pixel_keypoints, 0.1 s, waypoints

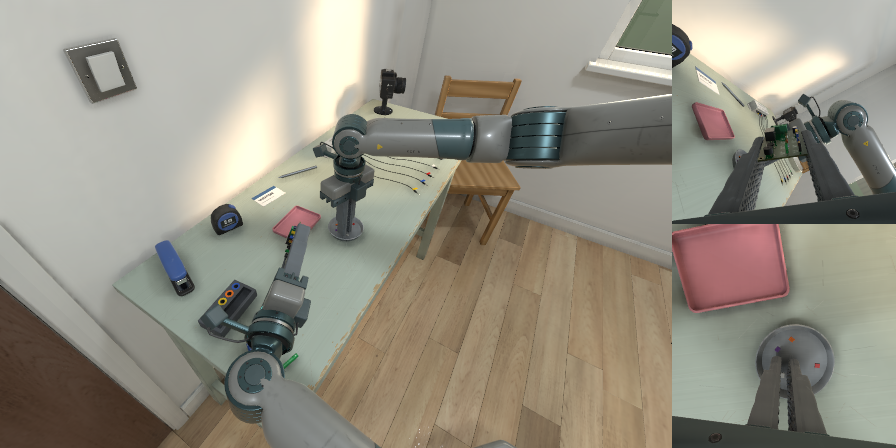R 22 11 814, -3 72 69, 74 -45 51, 9. L -70 31 588, 12 -68 72, 37 -64 -67, 44. Camera 1390, 3 -72 -69

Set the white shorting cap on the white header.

R510452504503511501512502506 L446604500466510506458536495
